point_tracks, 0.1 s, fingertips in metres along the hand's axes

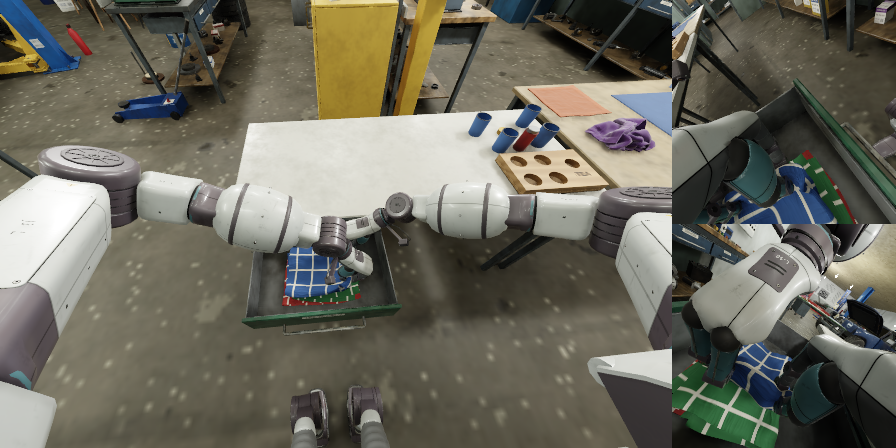R 35 83 813, -26 54 80, -96 -7 -26, 0, tips 23 49 153, 38 64 155, 6 60 153. L 42 180 749, -26 55 79, -96 -7 -26, 0, tips 20 -44 153, 27 -65 154, 5 -63 155. Base. Camera 1443, 0 -55 -84
0: (355.4, 228.5, 0.717)
1: (347.1, 246.0, 0.816)
2: (341.9, 245.8, 0.810)
3 thumb: (0.023, 0.049, 0.153)
4 index: (0.038, 0.064, 0.155)
5 middle: (0.006, 0.060, 0.153)
10: (359.9, 262.0, 0.654)
11: (344.6, 276.7, 0.747)
12: (350.3, 276.8, 0.752)
13 thumb: (0.020, -0.044, 0.153)
14 index: (0.027, -0.065, 0.154)
15 middle: (0.005, -0.063, 0.155)
base: (0.000, 0.000, 0.000)

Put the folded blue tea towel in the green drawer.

0: (358.8, 229.4, 0.724)
1: (350.3, 246.6, 0.822)
2: (345.1, 246.4, 0.817)
3 thumb: (0.025, 0.077, 0.141)
4 index: (0.029, 0.045, 0.146)
5 middle: (0.007, 0.053, 0.150)
10: (363.6, 262.7, 0.660)
11: (348.1, 277.2, 0.753)
12: (353.7, 277.2, 0.758)
13 thumb: (0.025, -0.075, 0.141)
14 index: (0.029, -0.048, 0.146)
15 middle: (0.006, -0.051, 0.150)
